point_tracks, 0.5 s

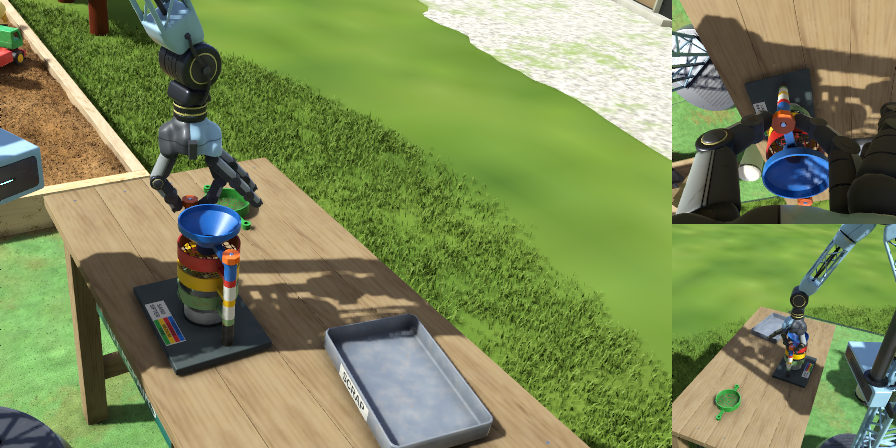R -281 -45 1306, -11 85 52, 96 -4 27, 25, tips 0 -27 175, 30 123 159, 0 22 177, -30 123 158. Base. Camera 1652, 12 -85 -52
0: (189.4, 143.3, 1.244)
1: (177.6, 200.1, 1.300)
2: (201.5, 199.3, 1.312)
3: (0.000, -0.027, 0.175)
4: (0.030, 0.123, 0.159)
5: (0.000, 0.022, 0.177)
6: (-0.030, 0.123, 0.158)
base: (0.000, 0.000, 0.000)

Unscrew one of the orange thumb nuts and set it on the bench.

0: (189.4, 143.7, 1.242)
1: (186.3, 203.4, 1.293)
2: (192.6, 196.8, 1.316)
3: (0.000, -0.014, 0.171)
4: (0.030, 0.114, 0.165)
5: (0.000, 0.004, 0.170)
6: (-0.030, 0.114, 0.166)
